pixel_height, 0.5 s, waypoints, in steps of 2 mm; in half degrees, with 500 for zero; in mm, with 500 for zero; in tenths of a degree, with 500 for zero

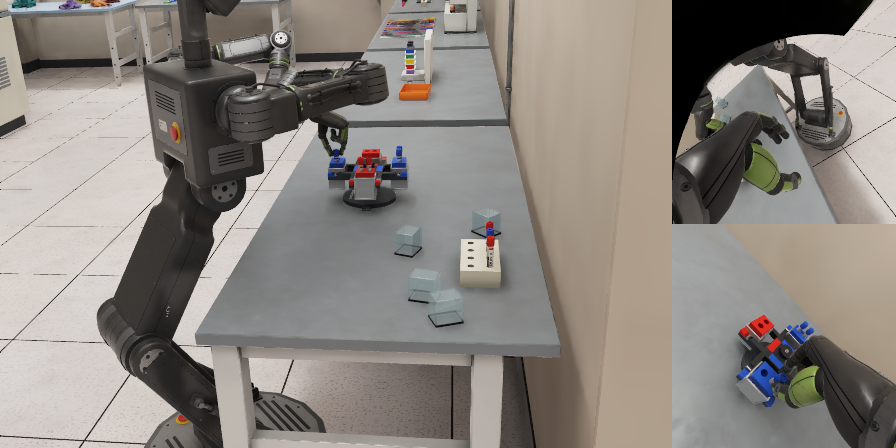R -30 613 2005, 4 100 0, 99 -4 11, 4, tips 17 33 124, 16 60 126, 7 45 63, -10 43 56, -22 42 51. L -217 562 2238, 0 100 0, 16 0 99, 55, tips 15 -12 124, 24 -81 125, 6 -82 126, -10 -40 66, -22 -39 59. Base. Camera 1606, -2 38 92, 100 5 0

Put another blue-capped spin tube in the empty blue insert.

R338143509500500500517t499489500i499512500m500499505r500498504l500499504 L272114522500500500501t499501500i500499500m500499500r500500500l500500500 B500500500
